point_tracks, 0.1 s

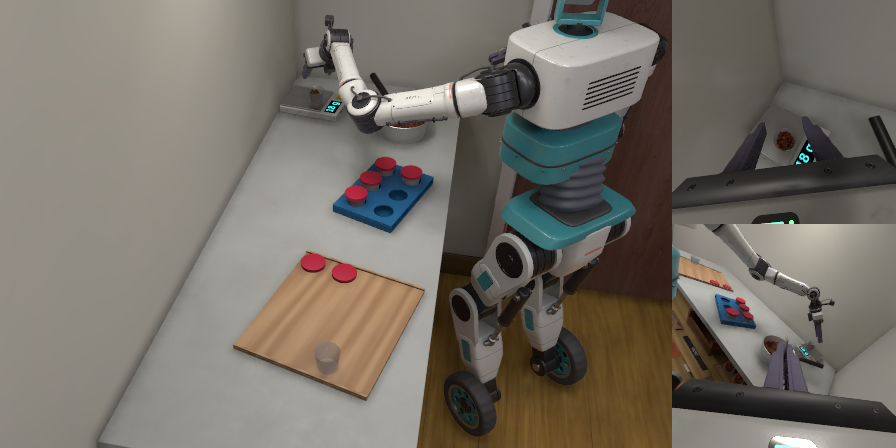R 457 -476 1970, -93 36 -7, -36 -84 40, 3. L -58 -466 2093, -24 12 96, 94 -21 26, 67. Base. Camera 1091, 1 -78 -63
0: (531.0, 44.2, 1.979)
1: (495.1, 61.4, 1.965)
2: (491.4, 55.3, 1.975)
10: (325.0, 57.5, 1.977)
11: (329.6, 69.0, 2.104)
12: (302.7, 73.3, 2.082)
base: (0.000, 0.000, 0.000)

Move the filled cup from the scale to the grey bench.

0: (531.0, 44.2, 1.979)
1: (494.8, 60.9, 1.966)
2: (491.7, 55.8, 1.974)
10: (324.0, 57.5, 1.988)
11: (327.3, 69.4, 2.115)
12: (300.9, 73.9, 2.090)
